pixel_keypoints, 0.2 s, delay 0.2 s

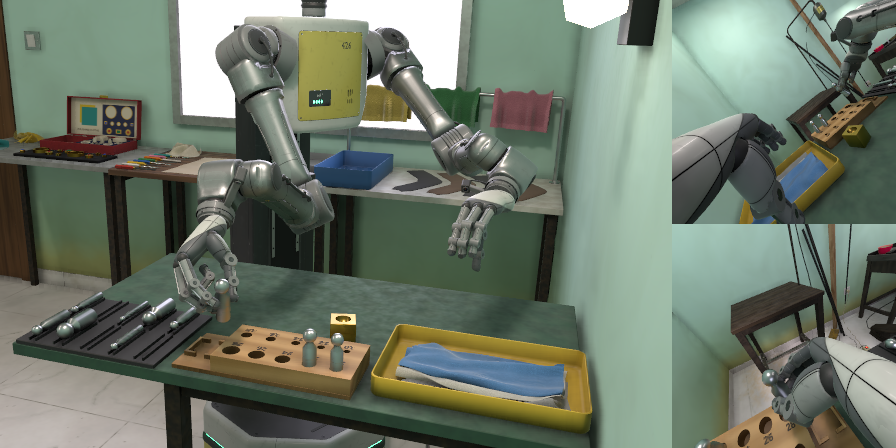R -178 117 1031, 51 80 -30, -80 32 -51, 17, tips 16 37 133, 25 70 135, 7 71 135, -11 47 60. L 234 58 1172, -28 95 -17, 43 28 86, 93, tips 10 4 133, 25 -106 136, 6 -106 136, -11 -107 132. Base. Camera 1303, 2 -96 -28

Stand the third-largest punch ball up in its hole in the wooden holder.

R361537503409609490399617494t501530487i498483494m499484493r500500500 L644453500637557502619534498t500500500m500500500r500500500 B500500500
